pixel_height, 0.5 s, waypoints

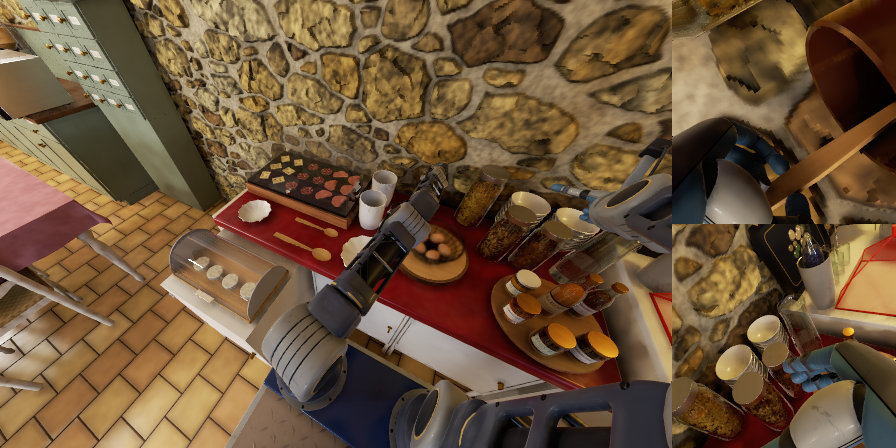R 491 304 348, -1 43 90, 90 39 -17, 81, tips 13 -10 103, 18 89 104, 3 90 105, -11 90 102. L 419 569 838, -18 40 90, -98 5 -22, 11, tips 13 -22 91, 15 -55 92, 5 -37 57, -8 -35 51. Camera 768, 0 74 67, 100 0 0

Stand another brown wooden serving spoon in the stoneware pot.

R575197464 L431169203500500500505t501502500i499495500m500500505r500501504
